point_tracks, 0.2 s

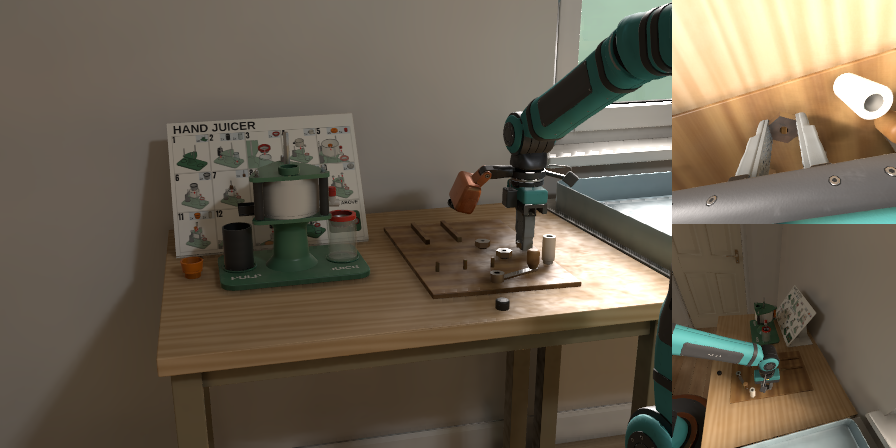R 383 36 1480, 3 96 29, 8 29 -95, 27. Camera 505, -3 -96 -29
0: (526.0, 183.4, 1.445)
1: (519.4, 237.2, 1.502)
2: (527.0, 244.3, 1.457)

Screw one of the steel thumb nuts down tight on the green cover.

0: (514.8, 164.5, 1.430)
1: (508.5, 220.3, 1.483)
2: (515.8, 225.5, 1.447)
